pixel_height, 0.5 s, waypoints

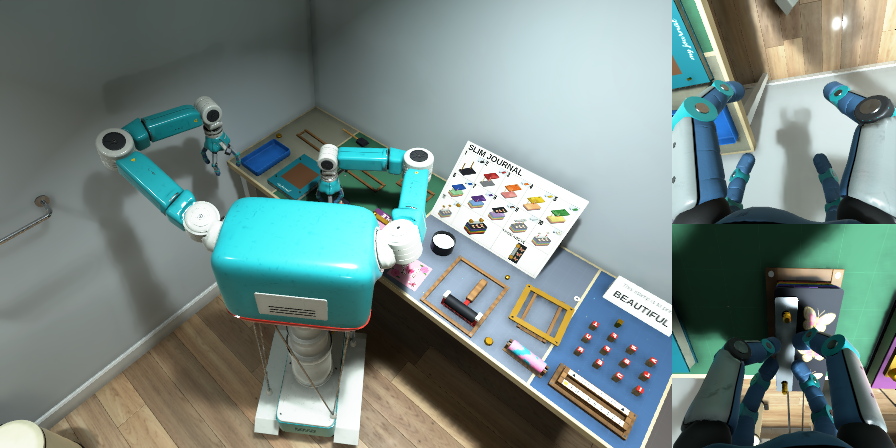R -29 1132 1031, 0 100 1, 5 0 -100, 19, tips 0 -13 123, 19 0 124, 0 19 123, -16 0 123. L -403 986 1086, 0 100 -1, -13 -1 -99, 93, tips 0 53 123, 53 0 124, 0 -53 123, -54 0 123. Base. Camera 1194, 0 77 63, 100 1 0

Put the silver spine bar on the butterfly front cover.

R329200064500500500514t500488500i506500499m500507500r491500500 L222161208500500500499t500500500i500500500m500500500 B500500500
